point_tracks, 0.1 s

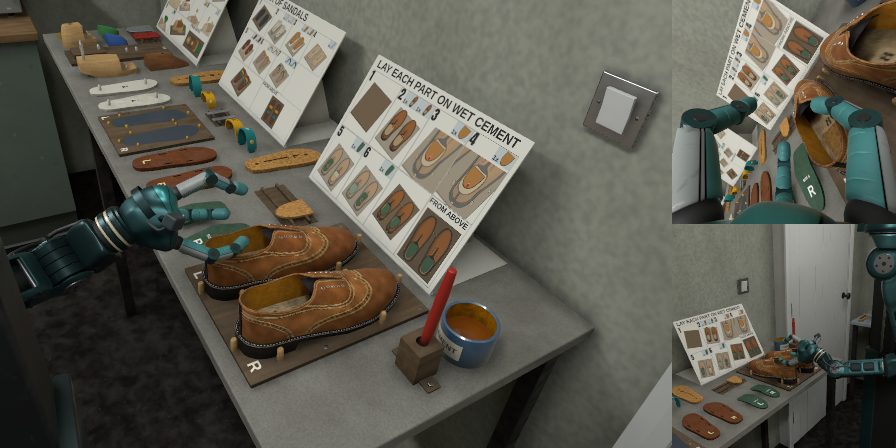R -158 -13 813, 82 -4 57, -28 84 47, 72, tips 0 -44 153, 38 22 153, -38 22 153. Base. Camera 1521, 9 -81 -59
0: (151.3, 217.5, 0.744)
1: (237.2, 188.3, 0.791)
2: (225.6, 239.2, 0.834)
3: (0.000, -0.044, 0.153)
4: (0.038, 0.022, 0.153)
5: (-0.038, 0.022, 0.153)
base: (0.000, 0.000, 0.000)

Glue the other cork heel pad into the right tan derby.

0: (155.1, 199.4, 0.739)
1: (242.1, 182.4, 0.799)
2: (222.4, 232.7, 0.833)
3: (0.000, -0.045, 0.153)
